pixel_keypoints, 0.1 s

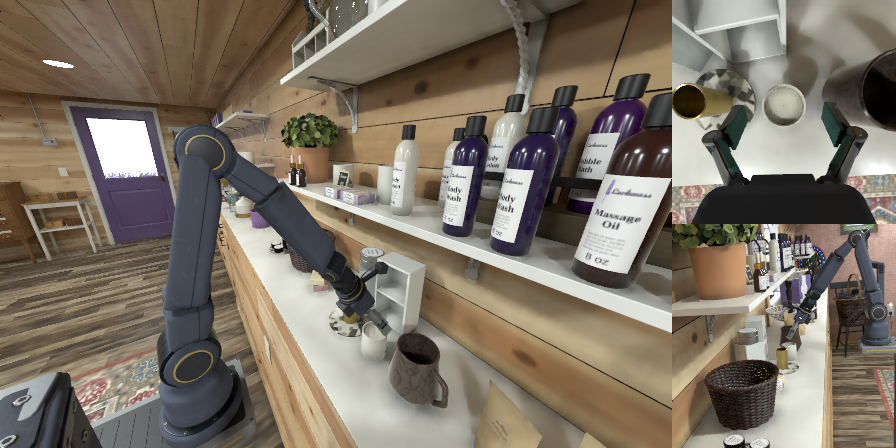R 99 250 590, 47 71 53, 51 27 -82, 90. Camera 540, 0 -95 -32

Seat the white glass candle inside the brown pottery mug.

R518607509
